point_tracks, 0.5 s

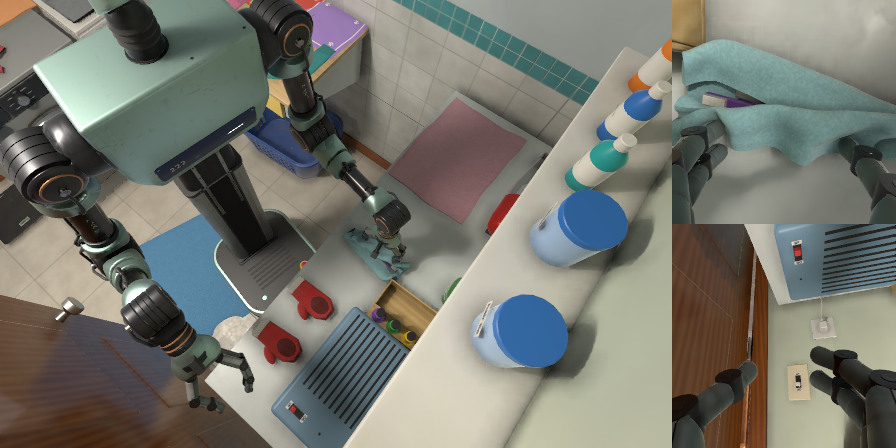R -202 332 752, 50 78 38, 76 -60 24, 45, tips 0 -32 145, 12 31 146, -12 30 146. L 142 70 1191, 0 37 93, -84 -51 20, 98, tips 0 57 148, 12 -59 148, -12 -58 148. Base. Camera 2033, 0 -37 -93
0: (192.4, 353.1, 0.706)
1: (217.6, 404.9, 0.744)
2: (245.2, 381.3, 0.760)
3: (0.000, -0.032, 0.145)
4: (0.012, 0.031, 0.146)
5: (-0.012, 0.030, 0.146)
10: (385.8, 232.2, 1.079)
11: (364.6, 235.8, 1.202)
12: (397.6, 255.7, 1.179)
13: (0.000, 0.057, 0.148)
14: (0.012, -0.059, 0.148)
15: (-0.012, -0.058, 0.148)
base: (0.000, 0.000, 0.000)

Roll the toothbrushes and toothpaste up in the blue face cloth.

0: (192.4, 353.2, 0.706)
1: (217.7, 405.0, 0.744)
2: (245.3, 381.3, 0.760)
4: (0.012, 0.031, 0.147)
5: (-0.012, 0.031, 0.146)
10: (379.7, 236.5, 1.074)
11: (364.1, 242.4, 1.195)
12: (387.9, 256.9, 1.177)
13: (0.000, 0.040, 0.146)
14: (0.012, -0.044, 0.148)
15: (-0.012, -0.043, 0.148)
